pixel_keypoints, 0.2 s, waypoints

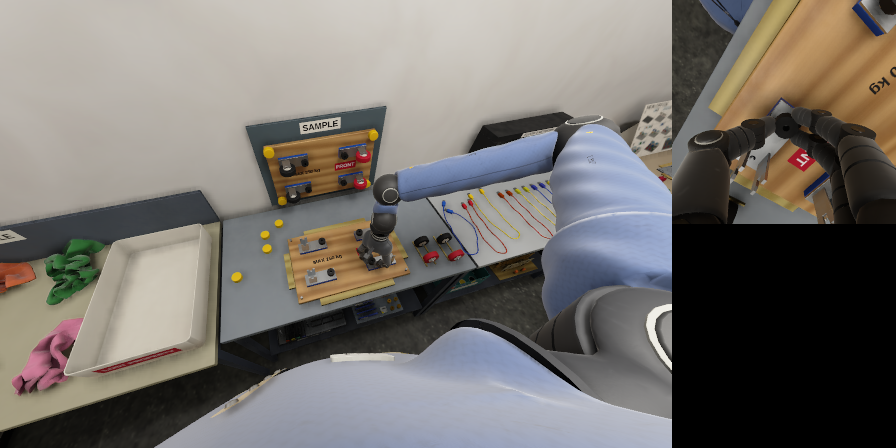R 146 145 889, 0 60 80, -77 -51 38, 16, tips 0 -20 176, 15 18 177, -15 19 177. Camera 857, 0 -61 -79

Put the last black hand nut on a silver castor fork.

R540529498536557500535549498t500514495i500489496m500487495
